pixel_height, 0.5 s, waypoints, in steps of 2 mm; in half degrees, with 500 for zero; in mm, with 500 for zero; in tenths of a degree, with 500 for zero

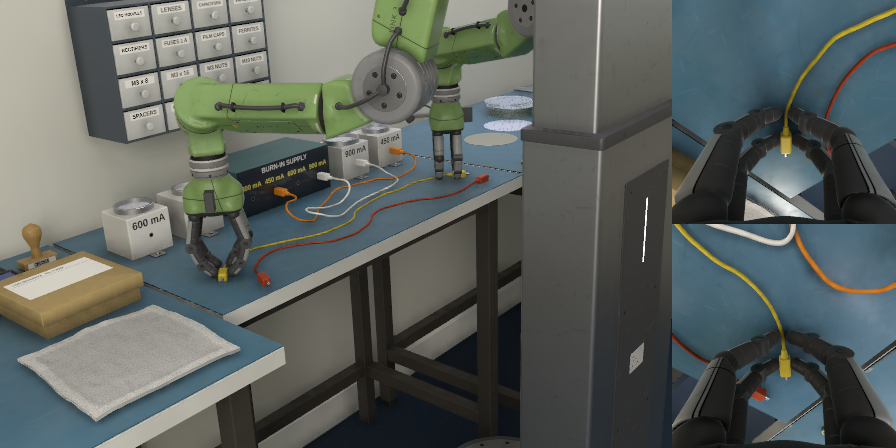R 202 473 1601, 1 100 0, 6 0 100, 6, tips 19 -11 146, 18 11 147, -18 14 147, -18 -13 147. L -215 473 1163, 0 100 0, 100 0 3, 6, tips 19 11 146, 18 -11 147, -18 -11 147, -18 18 147. Base. Camera 1248, -2 34 94, 100 7 0

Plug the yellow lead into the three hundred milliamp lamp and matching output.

R447171387500500500494t500509500i500491500m500499500r500500499 L220265387500500501494t500491500i500509500m500500499r500497499 B500500500
